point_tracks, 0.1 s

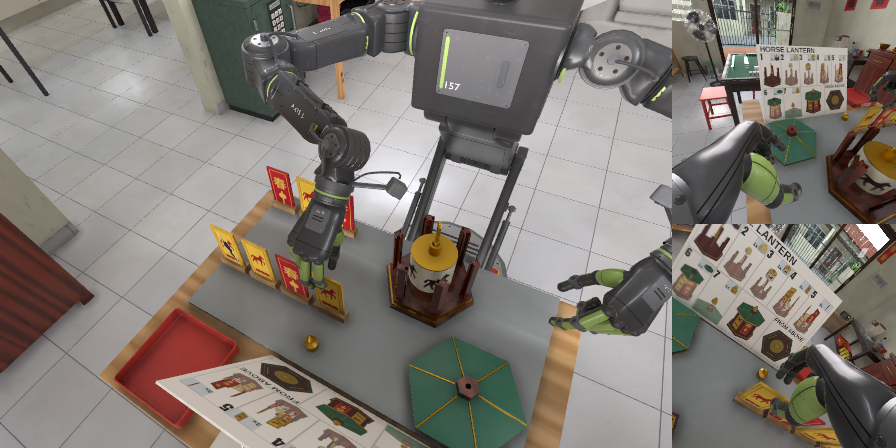R -19 87 680, 4 68 73, -51 64 -57, 27, tips 15 26 124, 24 67 125, 7 68 125, -10 40 66, -21 39 60. L 356 125 602, -50 26 83, 50 -69 52, 34, tips 15 -13 124, 15 -80 125, 6 -44 74, -10 -40 66, -21 -39 60. Base. Camera 732, -8 -64 -76
0: (319.6, 226.3, 0.593)
1: (331.3, 262.6, 0.694)
2: (317.5, 281.5, 0.667)
3: (0.015, 0.026, 0.124)
4: (0.024, 0.067, 0.125)
5: (0.007, 0.068, 0.125)
6: (-0.010, 0.040, 0.066)
7: (-0.021, 0.039, 0.060)
10: (651.2, 294.3, 0.502)
11: (564.3, 289.4, 0.616)
12: (557.9, 316.7, 0.588)
13: (0.015, -0.013, 0.124)
14: (0.015, -0.080, 0.125)
15: (0.006, -0.044, 0.074)
16: (-0.010, -0.040, 0.066)
17: (-0.021, -0.039, 0.060)
base: (0.000, 0.000, 0.000)

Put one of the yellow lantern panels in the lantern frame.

0: (320.5, 232.2, 0.607)
1: (330.9, 268.9, 0.705)
2: (319.5, 284.9, 0.682)
3: (0.015, 0.030, 0.124)
4: (0.024, 0.063, 0.125)
5: (0.007, 0.063, 0.125)
6: (-0.010, 0.040, 0.065)
7: (-0.021, 0.039, 0.059)
10: (651.5, 294.3, 0.502)
11: (564.5, 289.3, 0.616)
12: (558.1, 316.8, 0.588)
14: (0.016, -0.080, 0.125)
15: (0.006, -0.044, 0.075)
